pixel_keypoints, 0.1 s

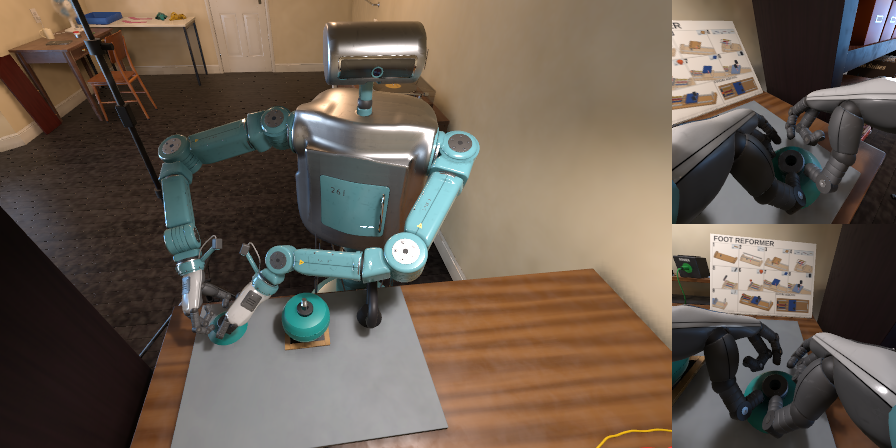R -287 237 768, 56 70 45, -24 65 -72, 31, tips 15 15 108, 16 79 108, 6 43 74. L -274 240 767, -58 50 64, 24 -65 72, 31, tips 16 -15 108, 16 -79 108, 6 -43 74. Base. Camera 1566, 1 -74 -67

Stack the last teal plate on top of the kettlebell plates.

R350598503392626507380656499t499500500i500500500m500500500 L409618503396627506384657499t499500500i500500500m500500500
